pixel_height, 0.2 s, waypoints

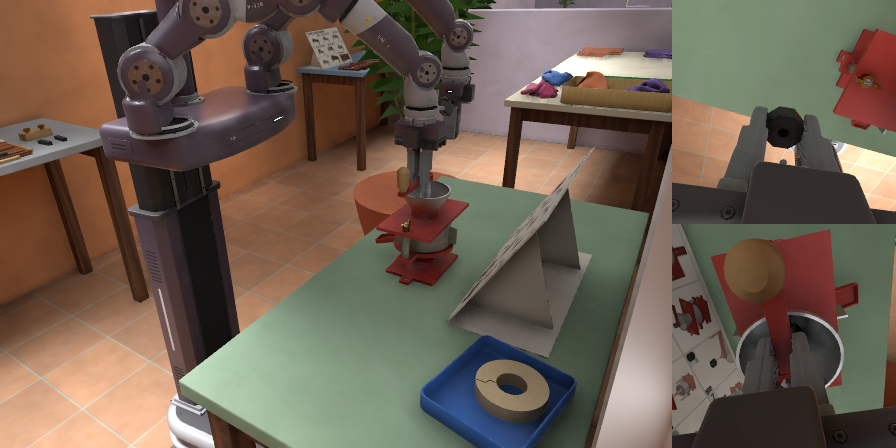R 161 388 987, 0 100 0, -81 0 58, 15. L 270 351 1196, -1 100 0, -45 -1 -89, 28. Base. Camera 622, -2 44 90, 100 4 0

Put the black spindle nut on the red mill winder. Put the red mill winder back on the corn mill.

R418177233499500500485 L450130272500500500472 B500500500
